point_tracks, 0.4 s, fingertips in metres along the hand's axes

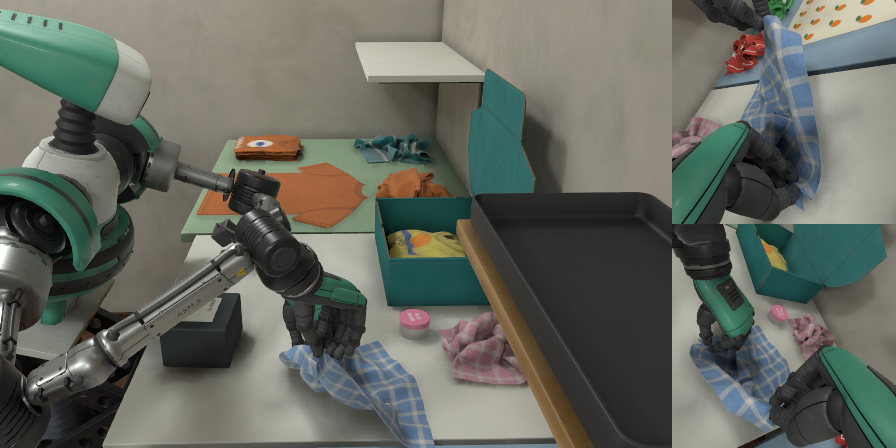R -17 163 846, 0 92 40, 67 -29 68, 0, tips 16 37 123, 22 47 125, 3 47 125, -12 47 121, -28 49 110. L -46 216 1022, 0 92 39, -73 -26 63, 1, tips 15 -34 125, 22 -49 125, 4 -52 125, -13 -52 122, -28 -54 109. Base. Camera 1418, 0 -92 -40
0: (322.4, 265.0, 0.798)
1: (317.6, 347.2, 0.839)
2: (327.8, 340.9, 0.853)
3 thumb: (0.016, 0.037, 0.123)
4 index: (0.022, 0.047, 0.125)
5 middle: (0.003, 0.047, 0.125)
6 ring: (-0.012, 0.047, 0.121)
7 little: (-0.028, 0.049, 0.110)
10: (305.3, 290.7, 0.975)
11: (302.3, 353.0, 1.029)
12: (311.3, 358.1, 1.015)
13 thumb: (0.015, -0.034, 0.125)
14 index: (0.022, -0.049, 0.125)
15 middle: (0.004, -0.052, 0.125)
16 ring: (-0.013, -0.052, 0.122)
17 little: (-0.028, -0.054, 0.109)
base: (0.000, 0.000, 0.000)

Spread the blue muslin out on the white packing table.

0: (323.1, 265.5, 0.798)
1: (318.2, 347.6, 0.839)
2: (328.4, 341.3, 0.853)
3 thumb: (0.021, 0.072, 0.105)
4 index: (0.018, 0.026, 0.114)
5 middle: (0.005, 0.037, 0.119)
6 ring: (-0.013, 0.047, 0.121)
7 little: (-0.028, 0.050, 0.109)
10: (305.5, 293.5, 0.977)
11: (302.7, 355.5, 1.030)
12: (311.5, 360.5, 1.017)
13 thumb: (0.017, -0.049, 0.119)
14 index: (0.021, -0.042, 0.122)
15 middle: (0.004, -0.047, 0.123)
16 ring: (-0.013, -0.047, 0.122)
17 little: (-0.028, -0.049, 0.109)
